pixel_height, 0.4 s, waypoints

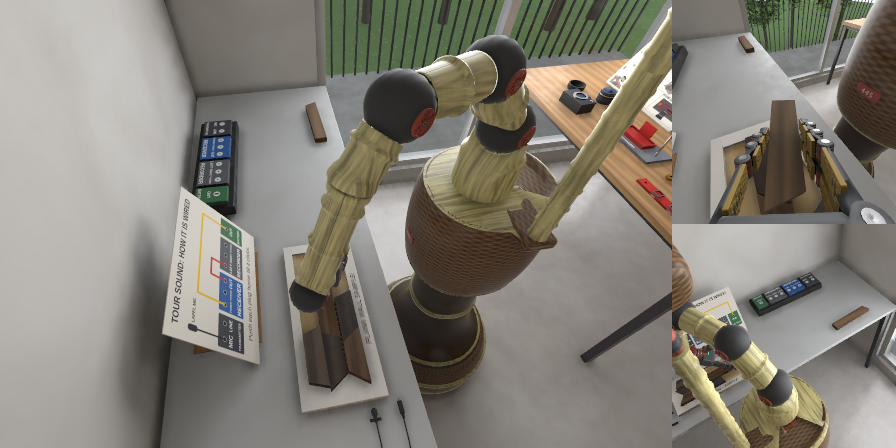R -6 847 598, 17 59 79, 98 -2 -20, 48. Base. Camera 960, 0 77 64, 100 0 0

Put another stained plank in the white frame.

R335259101500463500491
